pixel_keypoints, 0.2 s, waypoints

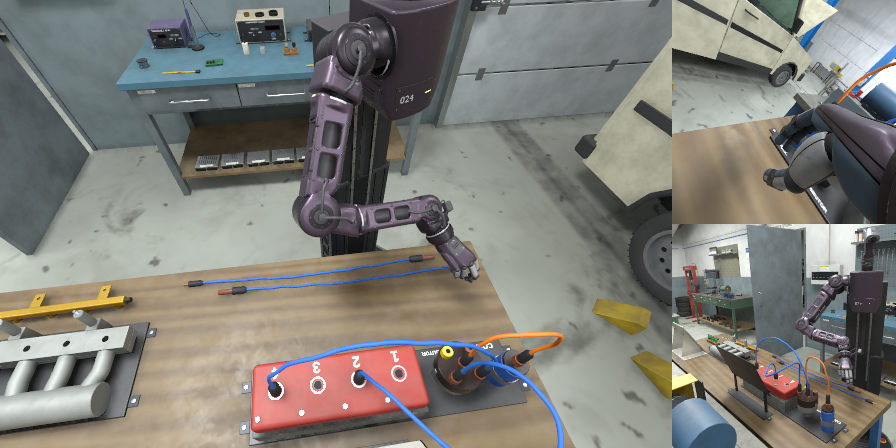R 320 121 773, 25 69 68, 61 44 -66, 30, tips 13 18 105, 20 61 105, 5 60 105, -8 34 55, -18 33 50. Base. Camera 803, -1 -64 -77

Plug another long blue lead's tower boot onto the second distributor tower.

R624522518617554519629570527t500500500i500500500m500500500r500500500l500500500
